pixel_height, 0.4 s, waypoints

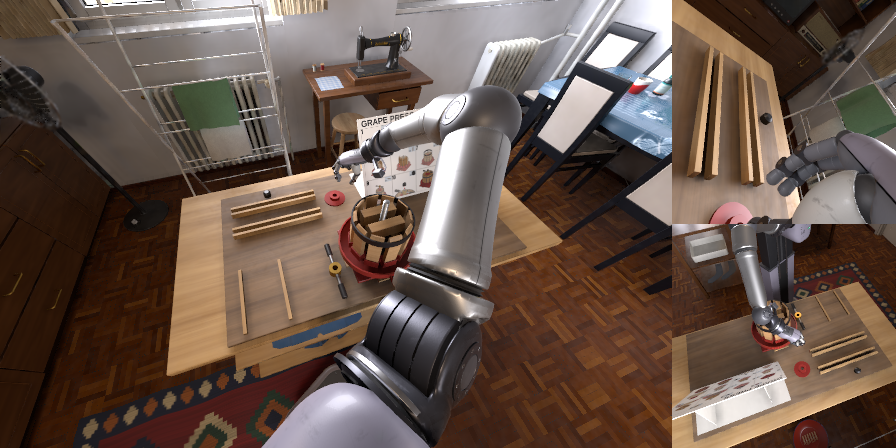R 29 504 553, -11 99 3, -93 -11 35, 27, tips 13 19 105, 20 58 105, 5 60 105, -9 34 56. Base. Head -46 53. Camera 684, 0 80 60, 100 0 0

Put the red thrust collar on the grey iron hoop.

R334188066494560488521t500490500i500512500m500510500r500500500 B500500500
